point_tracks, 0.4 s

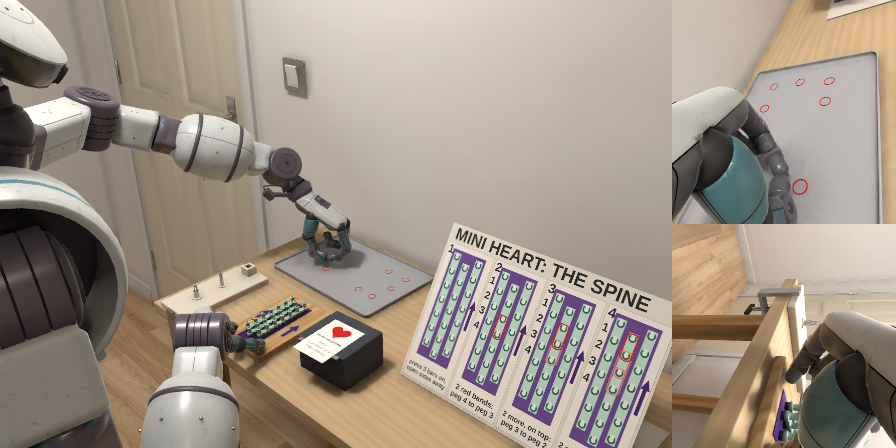R -189 227 1388, 55 28 79, -71 -34 62, 43, tips 13 15 151, 21 103 153, 8 55 93. L -17 88 1675, 3 94 33, -97 -6 25, 0, tips 24 -48 133, 28 -66 135, 9 -54 85. Camera 832, -5 -90 -44
0: (197.9, 327.4, 1.294)
1: (250.5, 344.0, 1.368)
2: (230.7, 330.0, 1.408)
3: (0.013, 0.015, 0.151)
4: (0.021, 0.103, 0.153)
5: (0.008, 0.055, 0.093)
10: (326.3, 212.4, 1.635)
11: (323.8, 259.3, 1.678)
12: (331.8, 259.9, 1.673)
13: (0.024, -0.048, 0.133)
14: (0.028, -0.066, 0.135)
15: (0.009, -0.054, 0.085)

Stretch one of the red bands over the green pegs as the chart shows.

0: (199.9, 332.5, 1.302)
1: (249.4, 348.6, 1.380)
2: (234.2, 338.2, 1.410)
3: (0.024, 0.019, 0.152)
4: (0.027, 0.096, 0.154)
5: (0.009, 0.055, 0.093)
10: (327.3, 212.7, 1.640)
11: (324.8, 259.5, 1.682)
12: (332.8, 260.1, 1.677)
13: (0.024, -0.044, 0.133)
14: (0.027, -0.073, 0.135)
15: (0.009, -0.055, 0.090)
